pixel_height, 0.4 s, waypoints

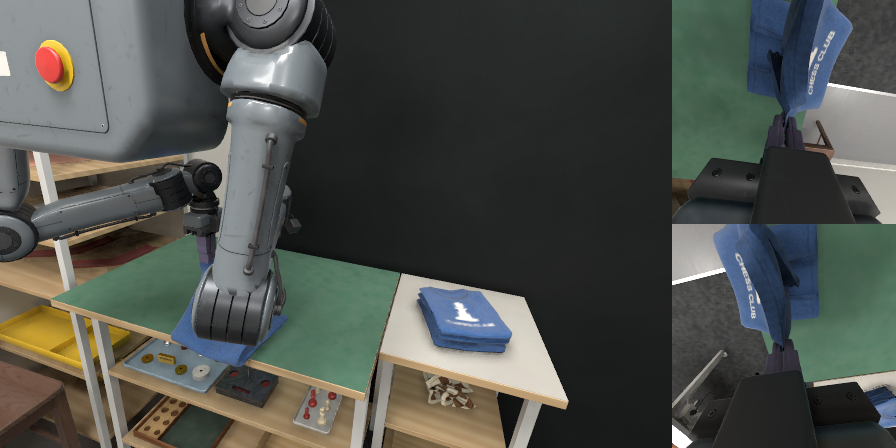R -153 378 720, -1 100 -1, 32 2 95, 4. L -302 377 768, -1 100 -1, -32 -2 -95, 7. Base. Camera 571, 2 33 94, 100 -7 0

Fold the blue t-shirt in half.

R272282131480503507496 L221270130481503507499 B500500500
